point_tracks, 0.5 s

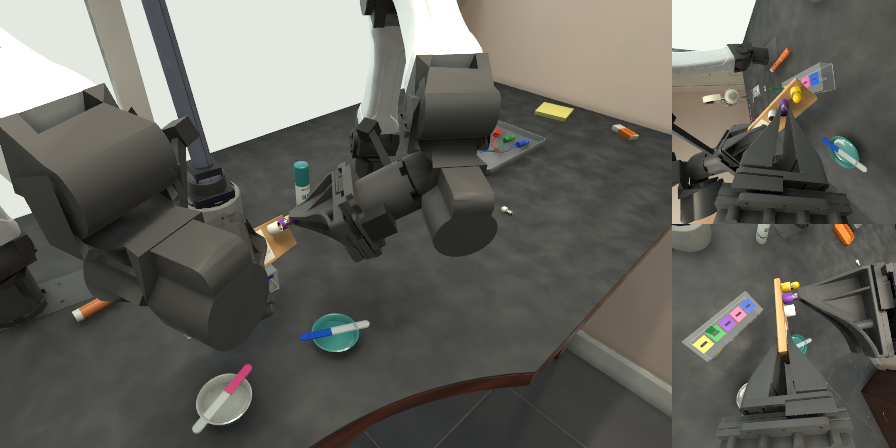R -89 22 469, 38 20 90, 87 -42 -27, 8. L -45 -11 519, -87 41 28, 50 68 54, 9. Camera 447, 0 -79 -61
0: (177.8, 220.7, 0.360)
1: (244.8, 247.6, 0.473)
2: (265.4, 237.4, 0.465)
10: (386.5, 170.6, 0.486)
11: (304.8, 222.0, 0.527)
12: (292.2, 205.8, 0.512)

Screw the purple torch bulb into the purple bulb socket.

0: (177.8, 220.8, 0.360)
1: (247.6, 246.2, 0.471)
2: (262.3, 238.9, 0.466)
10: (386.4, 171.8, 0.487)
11: (301.1, 224.0, 0.514)
12: (296.5, 206.8, 0.526)
